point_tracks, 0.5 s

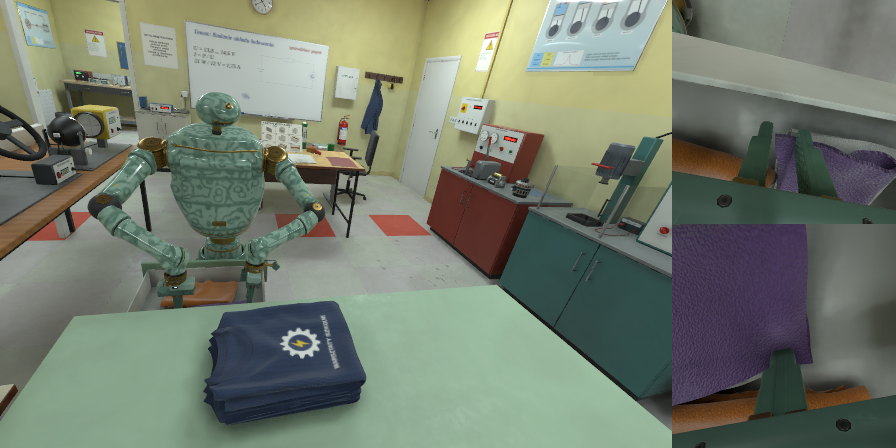R -561 307 1070, -10 94 33, -96 0 -28, 0. L -335 284 1156, -23 93 29, 28 34 -90, 22. Base. Camera 1459, 13 -90 -41
0: (175.3, 279.6, 1.030)
1: (181.1, 308.7, 1.072)
2: (174.9, 309.2, 1.067)
10: (253.0, 268.8, 1.122)
11: (248.5, 299.5, 1.137)
12: (248.2, 293.3, 1.175)
base: (0.000, 0.000, 0.000)

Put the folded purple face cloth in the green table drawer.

0: (175.4, 278.9, 1.029)
1: (181.2, 308.1, 1.072)
2: (175.0, 308.5, 1.066)
10: (253.1, 267.2, 1.125)
11: (248.6, 298.4, 1.136)
12: (248.3, 292.0, 1.177)
